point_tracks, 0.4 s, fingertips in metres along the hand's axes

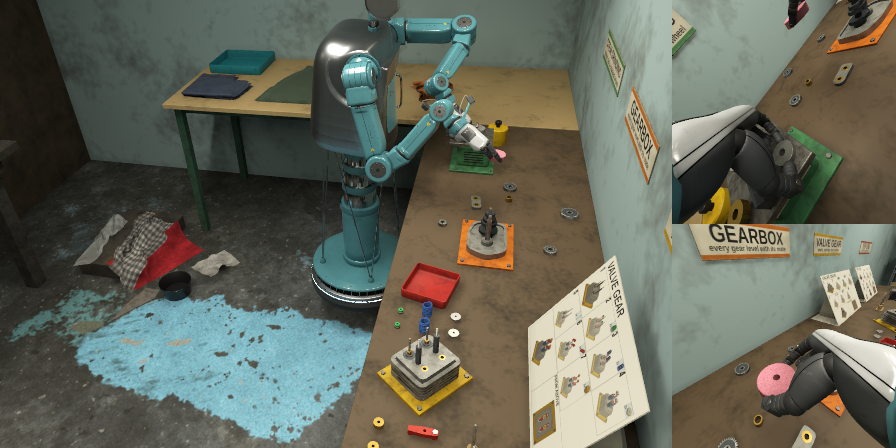R 508 -222 1811, 73 47 51, 20 56 -80, 34, tips 16 13 124, 14 79 125, 6 45 62. L 454 -305 2088, 8 82 56, -83 -26 50, 19, tips 17 -23 107, 17 -70 108, 7 -45 63. Base. Camera 1086, -5 -81 -58
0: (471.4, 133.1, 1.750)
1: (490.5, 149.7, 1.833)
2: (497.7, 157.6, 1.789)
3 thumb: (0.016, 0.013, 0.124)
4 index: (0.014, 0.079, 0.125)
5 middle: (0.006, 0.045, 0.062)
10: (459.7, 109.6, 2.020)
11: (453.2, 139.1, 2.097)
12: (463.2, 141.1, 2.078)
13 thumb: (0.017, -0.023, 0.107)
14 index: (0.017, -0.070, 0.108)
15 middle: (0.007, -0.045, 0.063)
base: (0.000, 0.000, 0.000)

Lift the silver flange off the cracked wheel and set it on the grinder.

0: (471.4, 133.1, 1.750)
1: (491.5, 150.7, 1.827)
2: (496.7, 156.4, 1.795)
3 thumb: (0.017, 0.032, 0.122)
4 index: (0.017, 0.059, 0.121)
5 middle: (0.006, 0.045, 0.063)
10: (459.9, 105.0, 2.013)
11: (452.4, 134.9, 2.090)
12: (464.3, 137.1, 2.067)
13 thumb: (0.016, -0.017, 0.106)
14 index: (0.016, -0.076, 0.108)
15 middle: (0.007, -0.044, 0.065)
